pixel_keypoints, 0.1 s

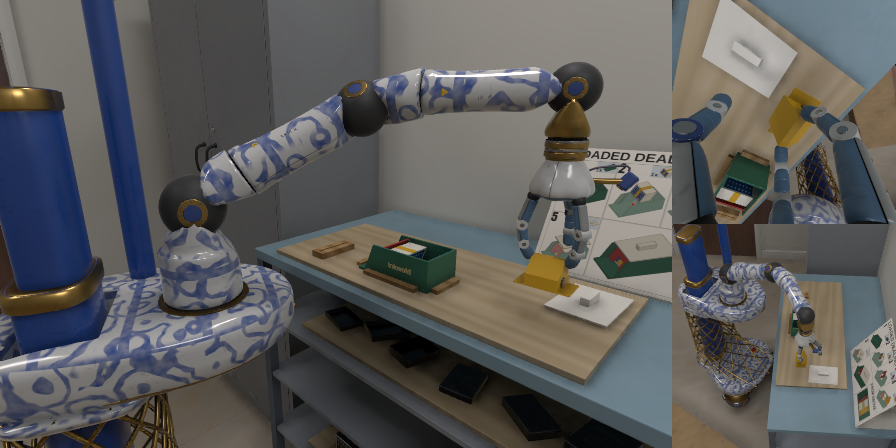R 359 42 666, 4 96 28, -73 22 -65, 78, tips 0 -72 147, 31 13 153, -32 14 153. Base. Camera 370, -2 -96 -28

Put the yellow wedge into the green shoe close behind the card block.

R713406507710504507698524510t500500500i483497496m516497497 B500500500
